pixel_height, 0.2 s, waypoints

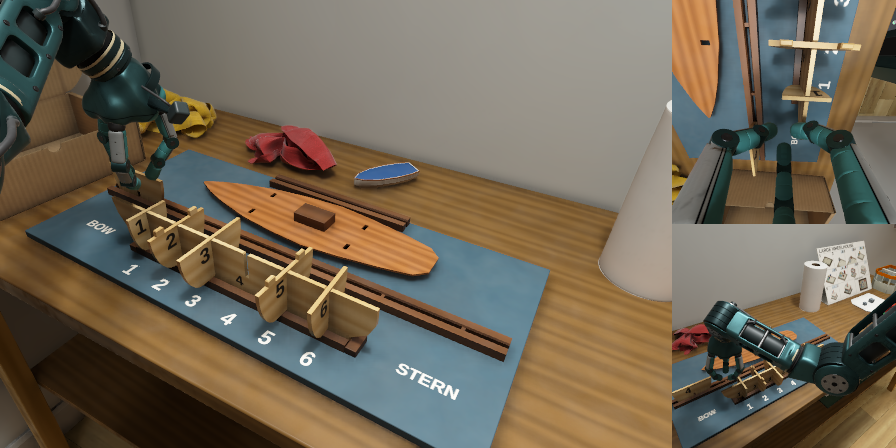R -271 329 595, -8 100 5, -85 -4 -53, 19, tips 0 -18 153, 15 9 152, -15 9 153. Camera 452, 2 56 82, 100 -3 0

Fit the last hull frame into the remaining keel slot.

R131157123507494510501t500500500i501500500m499500500
